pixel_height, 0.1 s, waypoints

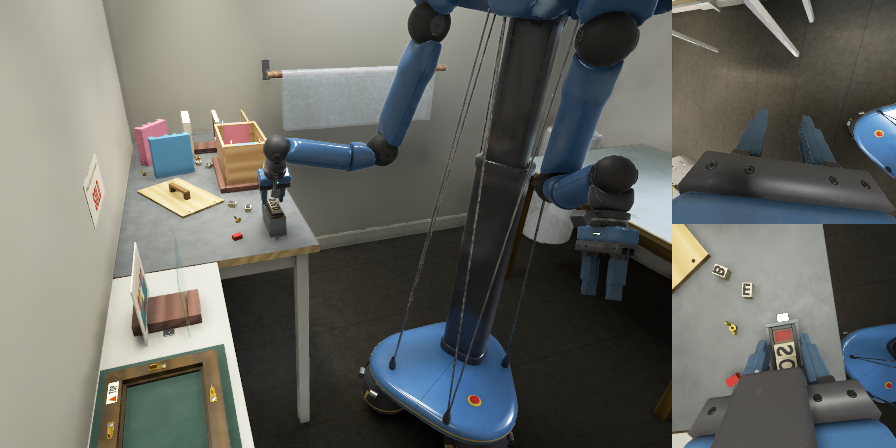R -191 620 1275, -15 89 43, 94 0 34, 44. L 518 507 668, -9 87 -49, -28 45 85, 44. Base. Camera 717, 1 49 87, 100 -2 0

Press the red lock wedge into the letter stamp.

R269192118499499500500 L600290210501500501500 B500500500
